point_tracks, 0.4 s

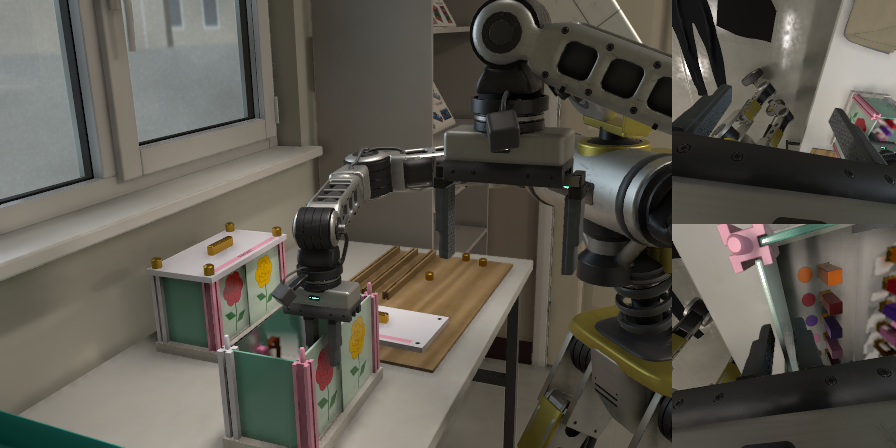R -18 206 1037, 5 96 28, -91 -7 40, 23. L 166 28 650, 5 96 28, -86 -10 50, 110. Base. Camera 626, -4 -96 -28
0: (319.6, 282.8, 1.003)
1: (336.5, 356.4, 1.028)
2: (311.3, 352.3, 1.046)
10: (507.5, 129.1, 0.617)
11: (441.9, 243.6, 0.682)
12: (573.2, 259.9, 0.618)
base: (0.000, 0.000, 0.000)

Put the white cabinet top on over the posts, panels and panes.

0: (317.5, 245.1, 0.987)
1: (334.8, 320.8, 1.012)
2: (309.2, 317.2, 1.029)
10: (507.6, 129.1, 0.617)
11: (442.0, 243.5, 0.682)
12: (573.3, 259.9, 0.618)
